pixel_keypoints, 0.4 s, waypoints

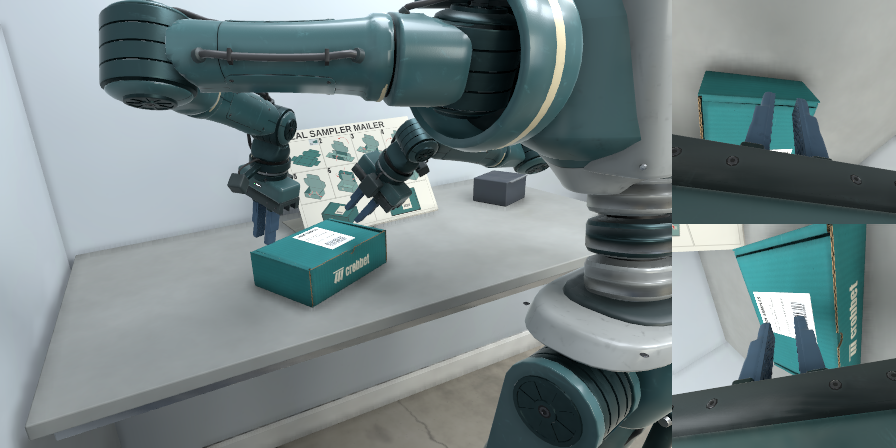R 41 -27 924, -48 57 67, 59 77 -23, 22. L -131 18 828, -14 85 50, -75 -43 51, 20. Base. Camera 421, -7 -94 -33

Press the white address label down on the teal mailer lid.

R595402482548441488569480481 L414378383396469403424495380 B500500500
